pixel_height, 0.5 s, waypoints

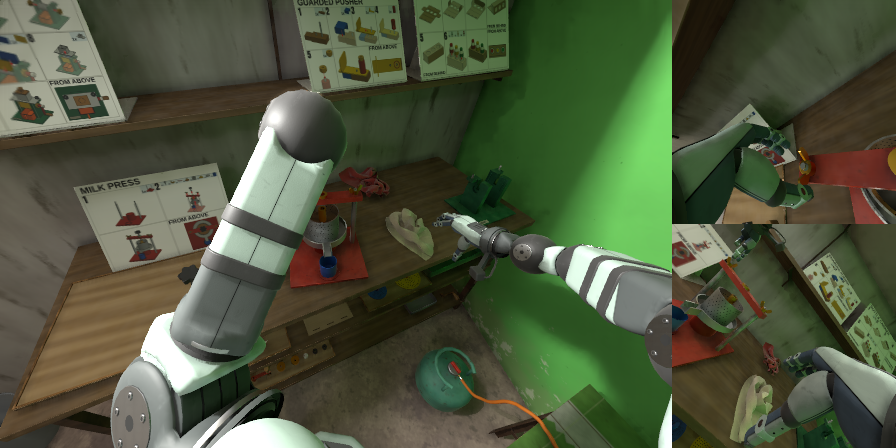R 280 459 420, -16 91 38, -34 -41 85, 81, tips 13 -10 103, 18 89 104, 3 90 105, -11 90 102. L -149 418 585, 1 100 0, 74 -1 -67, 52, tips 13 -7 105, 20 -71 105, 6 -72 105, -8 -34 55. Base. Head 37 44. Camera 705, 0 69 72, 100 0 0

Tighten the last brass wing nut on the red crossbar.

R445239246t500500500 L285191276500489502483t500490500i500511500m500510500r500500500 B500500500
